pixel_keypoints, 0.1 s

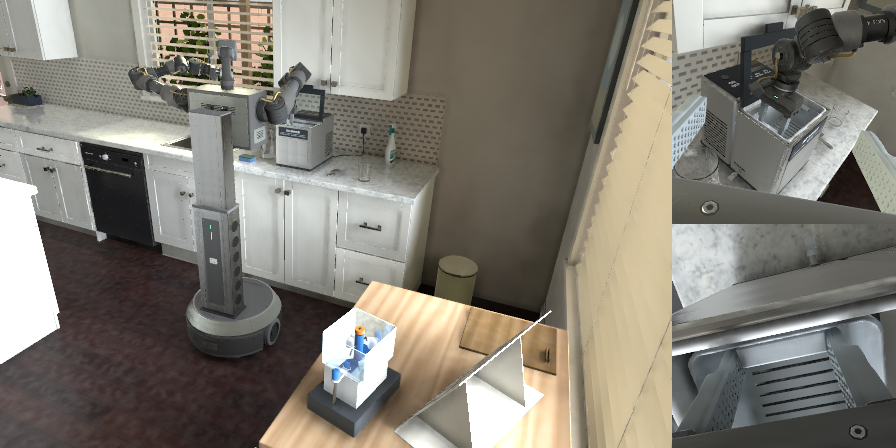R -298 -621 2958, -13 88 45, 40 -37 84, 59. L -619 -878 2783, 95 15 27, 19 42 -89, 110. Base. Camera 1016, 4 -91 -42

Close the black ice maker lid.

R453330505450360507454357502 L374269500 B500500500
